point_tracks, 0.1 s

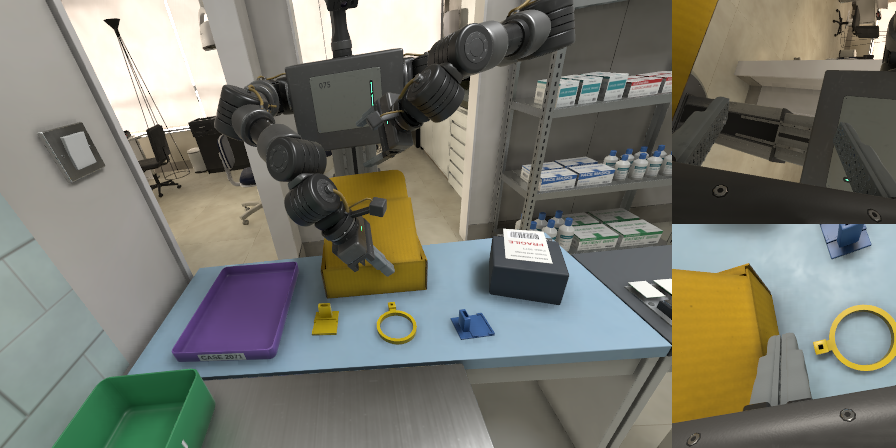R 101 88 595, 68 61 39, -2 55 -83, 0. L 70 -190 701, -50 18 85, -17 -98 11, 90. Base. Camera 464, -14 -86 -49
0: (345.6, 230.6, 0.548)
1: (385.3, 263.7, 0.603)
2: (386.5, 270.5, 0.587)
10: (399.9, 117.4, 0.599)
11: (360.6, 119.7, 0.706)
12: (369.2, 164.5, 0.695)
base: (0.000, 0.000, 0.000)

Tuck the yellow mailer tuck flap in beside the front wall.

0: (345.6, 230.4, 0.548)
1: (385.1, 262.7, 0.605)
2: (386.7, 271.2, 0.585)
10: (395.4, 121.1, 0.599)
11: (358.9, 119.2, 0.707)
12: (364.3, 164.9, 0.699)
